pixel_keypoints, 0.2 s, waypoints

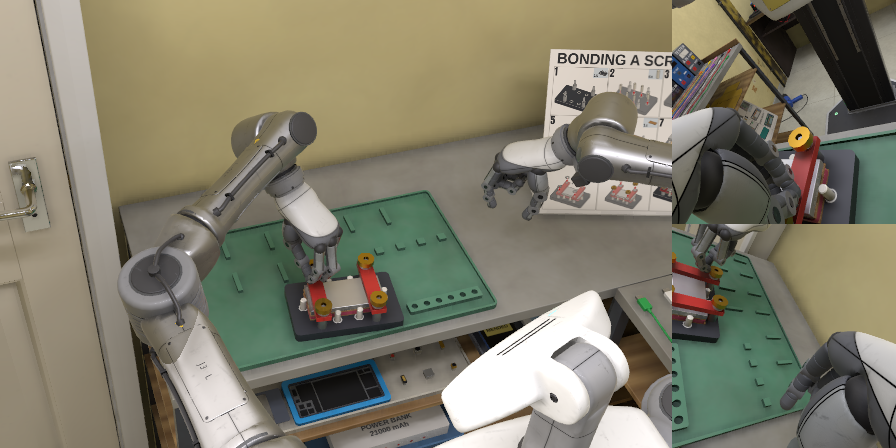R 286 -28 1565, -5 72 70, -90 -34 28, 27, tips 14 21 134, 16 80 135, 7 47 80, -11 43 71. L -44 77 1537, -2 73 68, -78 -44 44, 0, tips 19 -52 128, 24 -59 134, 8 -61 132, -11 -47 60. Base. Camera 2049, 5 -72 -69

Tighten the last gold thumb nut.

R685390501684479501659467500t500500500i500499500m500500500r500500500 L475485502468563502478571502t502475486i498519492m498516492r500501500 B500500501
